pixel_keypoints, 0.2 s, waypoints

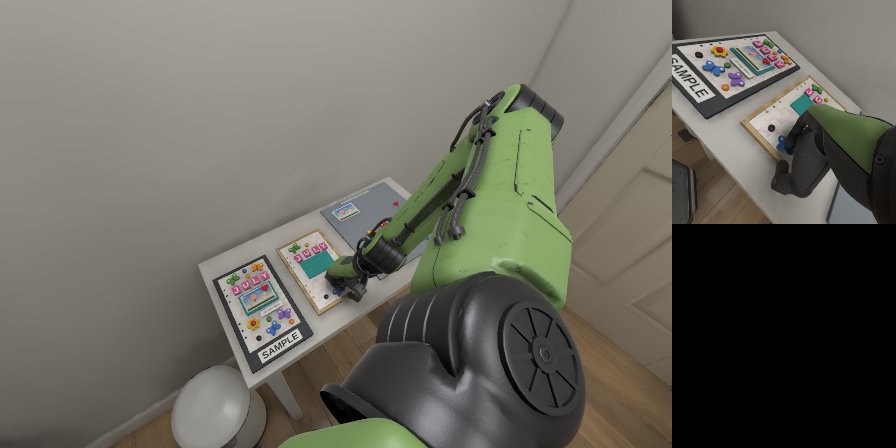R 23 177 720, 10 78 62, -76 -35 55, 11, tips 17 28 107, 18 65 107, 6 44 74, -10 40 66. Base. Head -51 48. Camera 661, 0 -67 -75

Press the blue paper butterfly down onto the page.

R506554490514608495502596499t500500500i499502501m499500500r500500499 B500500500 E501500
